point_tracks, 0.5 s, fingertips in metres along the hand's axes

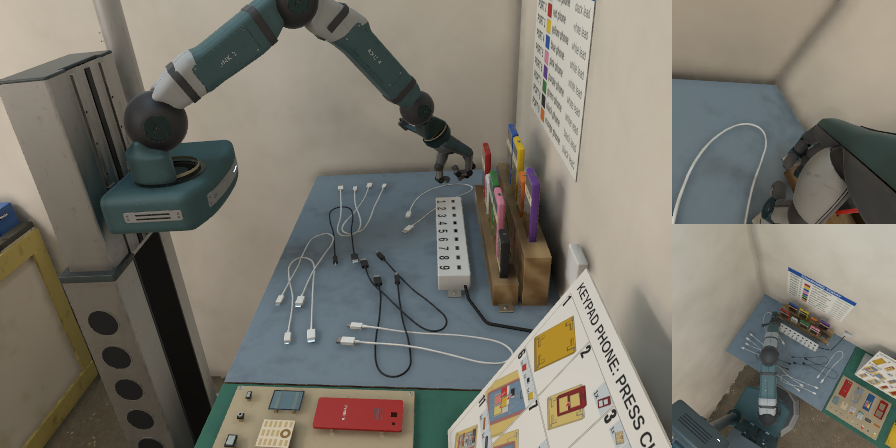R 291 -101 1326, 4 89 46, 95 -18 26, 10, tips 18 29 106, 17 65 108, 6 44 74. Base. Camera 606, -11 -88 -46
0: (455.7, 135.4, 1.271)
1: (447.2, 183.1, 1.322)
2: (458.2, 181.1, 1.330)
3 thumb: (0.018, 0.029, 0.106)
4 index: (0.017, 0.065, 0.108)
5 middle: (0.006, 0.044, 0.074)
base: (0.000, 0.000, 0.000)

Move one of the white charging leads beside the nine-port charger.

0: (461.8, 130.8, 1.352)
1: (460.2, 177.4, 1.393)
2: (469.1, 173.9, 1.405)
3 thumb: (0.017, 0.030, 0.106)
